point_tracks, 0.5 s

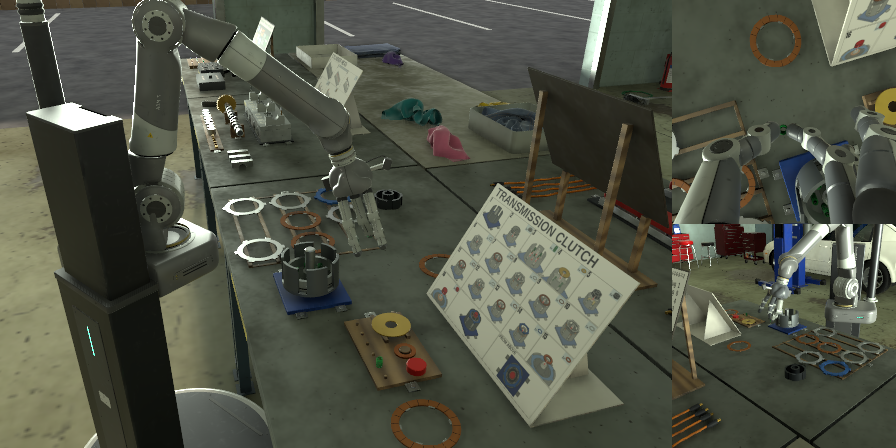R 80 5 1384, 34 85 40, -6 45 -89, 7, tips 0 -17 175, 30 96 176, 0 13 178, -30 95 176. Base. Camera 1601, 0 -89 -45
0: (351.6, 181.4, 1.335)
1: (368.0, 222.6, 1.396)
2: (368.0, 227.7, 1.371)
3: (0.000, -0.017, 0.175)
4: (0.030, 0.096, 0.176)
5: (0.000, 0.013, 0.178)
6: (-0.030, 0.095, 0.176)
base: (0.000, 0.000, 0.000)

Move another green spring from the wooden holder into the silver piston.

0: (343.1, 179.2, 1.293)
1: (360.1, 226.6, 1.331)
2: (355.6, 229.9, 1.316)
3: (0.000, -0.010, 0.173)
4: (0.030, 0.095, 0.177)
5: (0.000, 0.003, 0.174)
6: (-0.030, 0.095, 0.177)
